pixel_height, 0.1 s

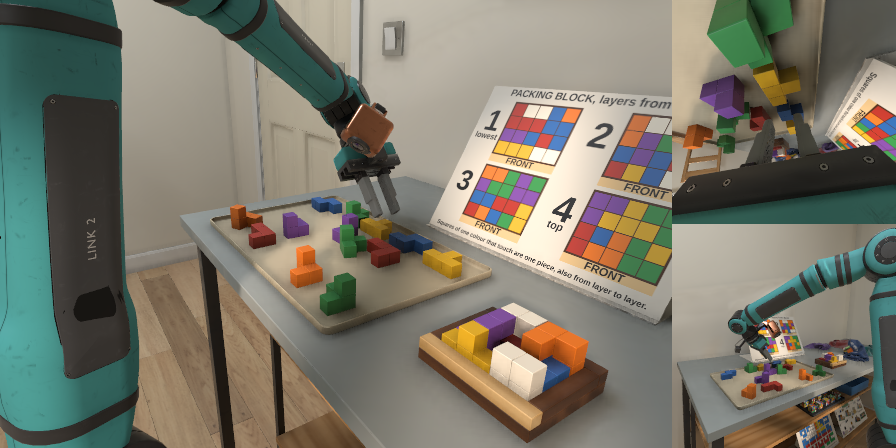R 88 258 764, 32 77 -56, 86 0 50, 27. Camera 321, 0 35 94, 100 0 0

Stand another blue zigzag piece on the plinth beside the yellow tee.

R387217049
